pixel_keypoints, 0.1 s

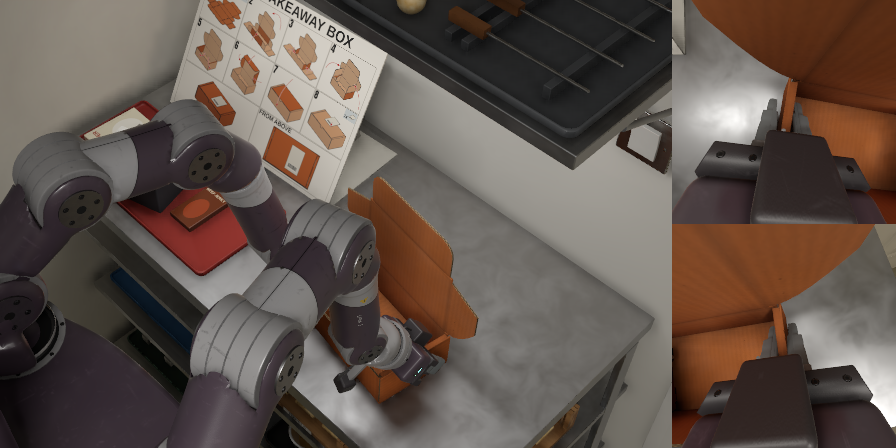R 142 206 1521, 51 26 82, 58 61 -55, 14. L 21 81 1641, 49 26 83, 58 62 -53, 21. Base. Camera 1311, 0 -66 -75

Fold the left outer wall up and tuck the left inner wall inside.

R557683500587691499599710501 L472547501517582502505560500 B500500500
